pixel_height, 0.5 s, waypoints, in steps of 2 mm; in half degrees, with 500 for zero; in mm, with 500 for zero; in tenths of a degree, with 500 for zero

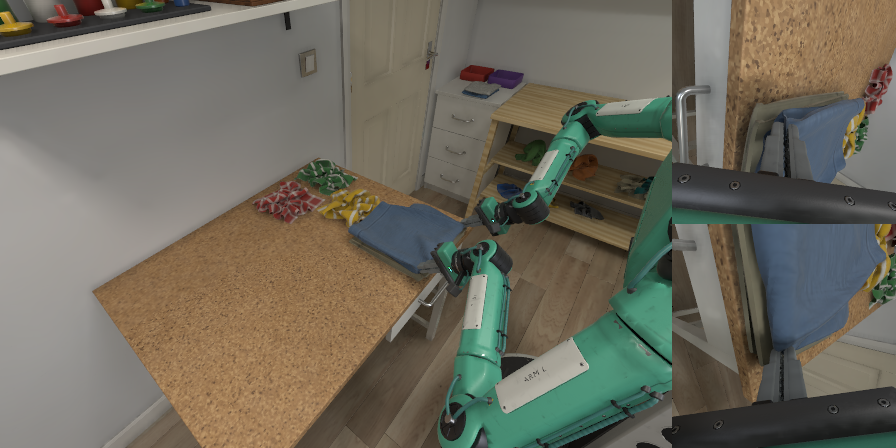R 390 719 802, -56 67 49, -57 -74 36, 2. L 217 719 619, -57 67 48, -51 -74 44, 3. Base. Camera 1555, -3 66 75, 100 4 0

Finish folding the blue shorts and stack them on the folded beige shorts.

R467223418500500500524 L425269417499500499525 B500500500
